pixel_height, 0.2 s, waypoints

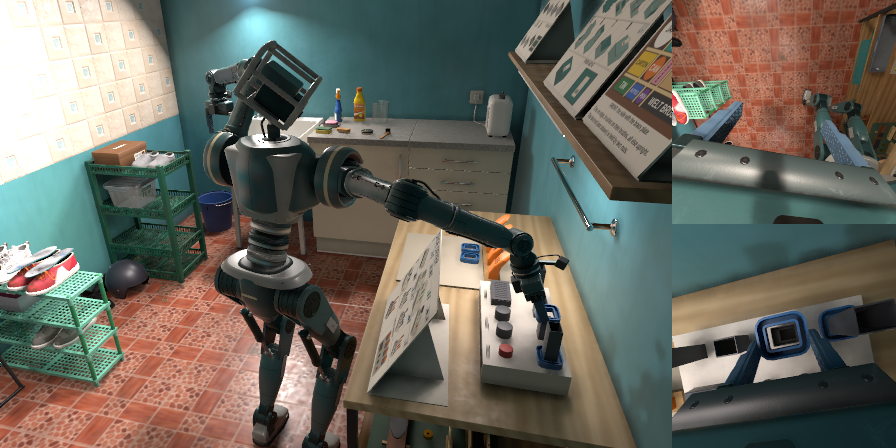R 514 731 997, 41 91 -11, -24 0 -97, 66. L -466 458 1861, 0 100 0, 87 0 -49, 110. Base. Camera 870, -1 43 90, 100 3 0

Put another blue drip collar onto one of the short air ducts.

R542310137500501500490 L222131412 B500500500
